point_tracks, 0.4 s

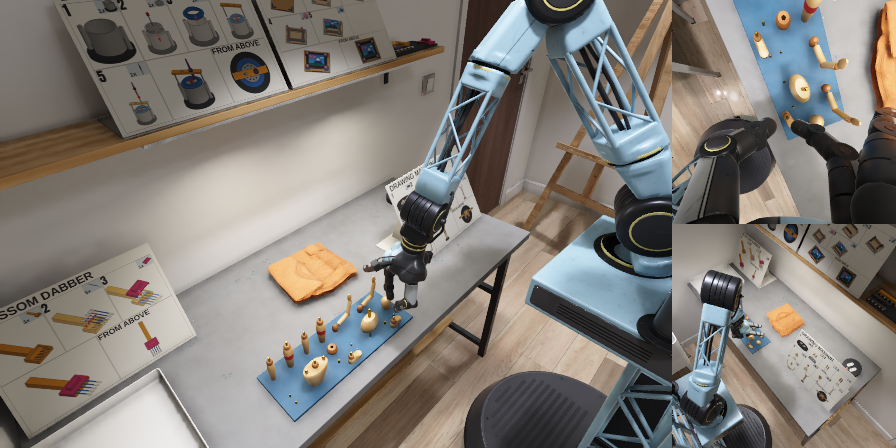R 155 197 1013, -15 81 57, -34 -58 74, 18, tips 0 -22 176, 30 119 162, 0 20 178, -30 119 162. Base. Camera 880, -6 -82 -57
0: (405.4, 263.9, 0.945)
1: (397.1, 303.3, 0.999)
2: (390.5, 292.8, 1.028)
3: (0.000, -0.022, 0.176)
4: (0.030, 0.119, 0.162)
5: (0.000, 0.020, 0.178)
6: (-0.030, 0.119, 0.162)
base: (0.000, 0.000, 0.000)

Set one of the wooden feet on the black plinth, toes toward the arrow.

0: (404.1, 269.7, 0.976)
1: (398.3, 307.7, 1.030)
2: (390.7, 297.7, 1.058)
4: (0.030, 0.125, 0.157)
5: (0.000, 0.019, 0.178)
6: (-0.030, 0.122, 0.159)
